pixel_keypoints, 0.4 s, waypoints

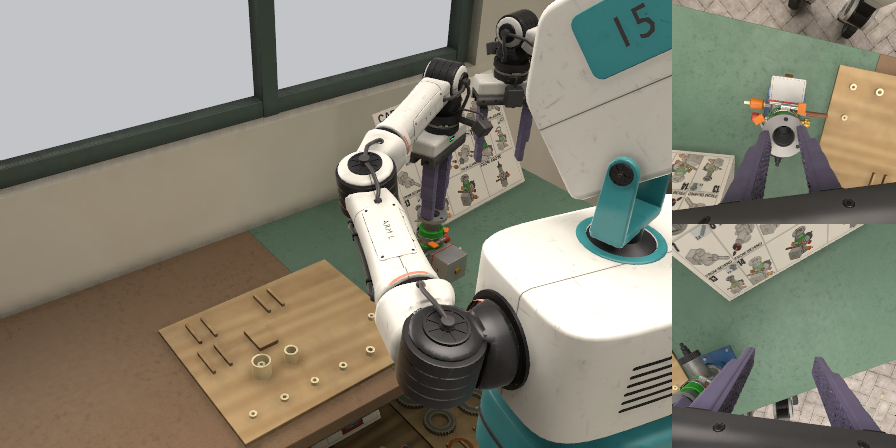R 331 -142 1423, -1 83 56, 100 -4 7, 74. L 184 -31 1329, 0 84 55, -56 45 -69, 34. Base. Camera 914, 1 -83 -55

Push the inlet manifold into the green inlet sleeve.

R669313500 L601398505589490505602472505 B500500500
